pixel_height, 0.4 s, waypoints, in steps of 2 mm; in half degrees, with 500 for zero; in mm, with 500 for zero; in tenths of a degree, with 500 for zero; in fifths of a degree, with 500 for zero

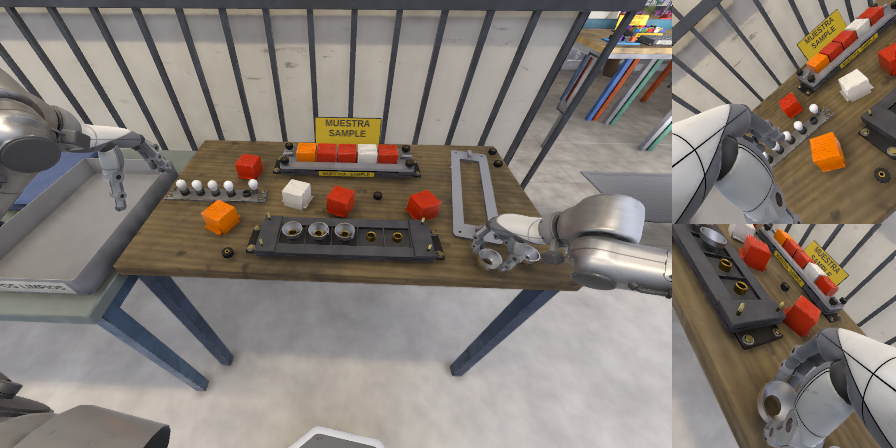R 360 514 386, 0 100 0, -46 0 89, 45, tips 13 18 134, 26 79 135, 7 79 135, -11 43 65. L -379 337 431, 0 100 0, -18 0 -98, 104, tips 9 10 133, 25 -112 135, 7 -113 135, -11 -113 131. Base. Head 11 46. Camera 1406, 0 72 69, 100 0 0

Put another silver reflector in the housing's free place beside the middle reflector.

R487236476500500500485t501512498i499494499m500494499r500501496 L144183534500500500500 B500500500
